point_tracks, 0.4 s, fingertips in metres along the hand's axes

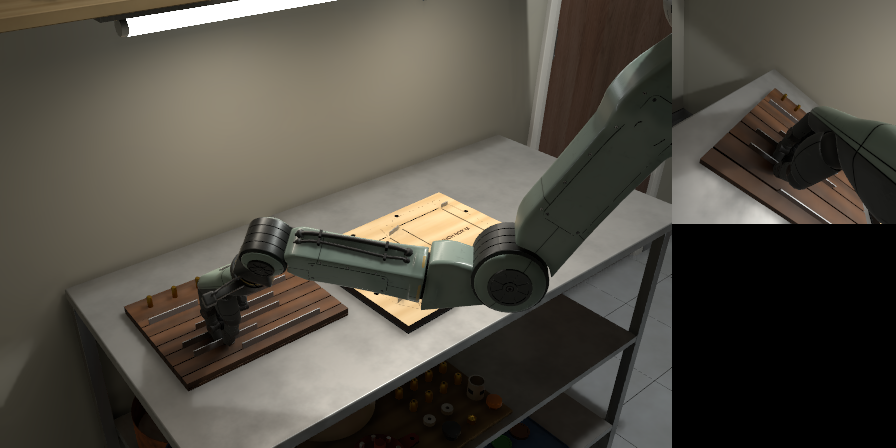R -191 189 1191, 0 86 51, -62 -39 68, 0, tips 20 47 148, 30 64 149, 9 63 150, -13 49 74. Camera 798, -1 -86 -50
0: (218.6, 275.1, 1.130)
1: (227.7, 335.2, 1.184)
2: (221.8, 329.4, 1.198)
3 thumb: (0.020, 0.047, 0.148)
4 index: (0.030, 0.064, 0.149)
5 middle: (0.009, 0.063, 0.150)
6 ring: (-0.013, 0.049, 0.074)

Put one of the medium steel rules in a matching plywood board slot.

0: (222.5, 251.1, 1.121)
1: (232.1, 312.9, 1.175)
2: (226.0, 307.3, 1.188)
3 thumb: (0.021, 0.056, 0.145)
4 index: (0.030, 0.061, 0.149)
5 middle: (0.008, 0.057, 0.147)
6 ring: (-0.013, 0.050, 0.071)
